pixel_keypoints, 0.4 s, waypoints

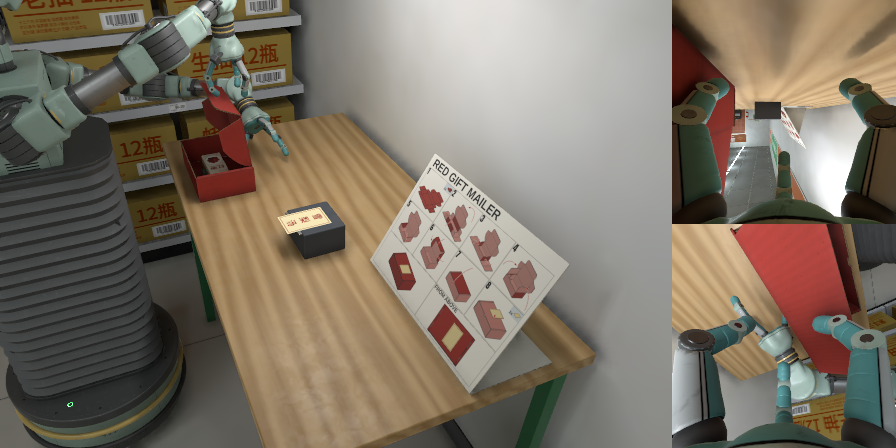R -290 -379 1499, 4 80 59, -80 -33 51, 74, tips 0 -44 146, 39 22 146, -39 23 146. L -203 -223 1633, 45 86 -23, 57 -8 82, 132, tips 0 74 146, 64 -37 147, -65 -37 146. Base. Camera 828, 0 -82 -58

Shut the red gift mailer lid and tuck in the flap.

R375251501395320499370307502t500500500i501500500m501500500 L417342500t500500500i500500500m500500500 B500500500
